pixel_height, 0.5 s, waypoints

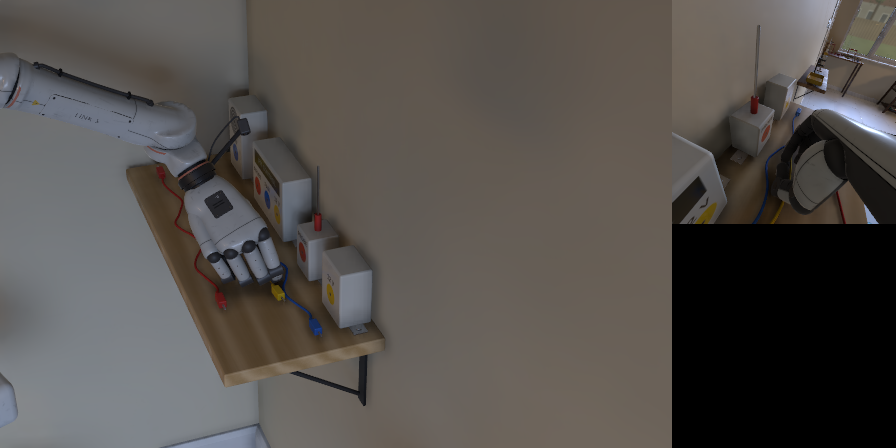R -98 1052 1566, 35 93 14, 42 -3 -91, 0, tips 26 54 154, 26 80 156, 9 62 106, -14 57 94, -30 55 85. Base. Camera 1050, 1 52 85, 100 -1 0

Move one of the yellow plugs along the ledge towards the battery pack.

R253278000500492501501t496498502i500500500m500500500r500500500l500500501 B500500500
